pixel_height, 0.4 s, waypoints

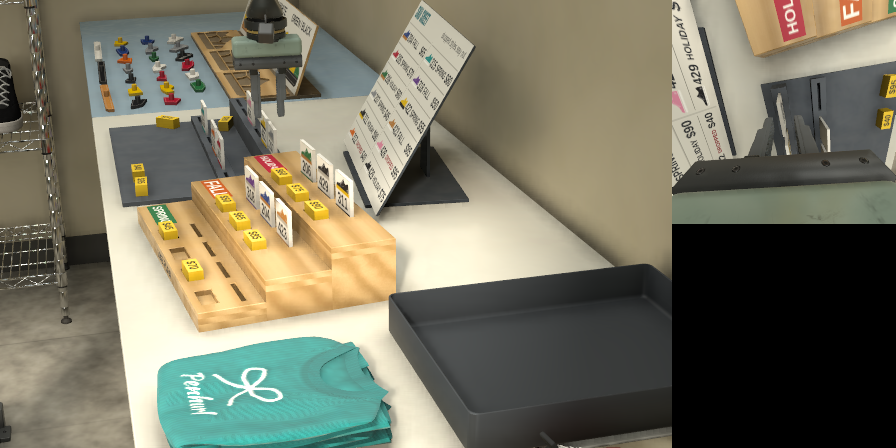R -122 478 1817, 0 100 0, -99 0 -16, 27. Base. Camera 612, -1 35 94, 100 2 0

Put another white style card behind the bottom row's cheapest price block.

R271106136501491499500
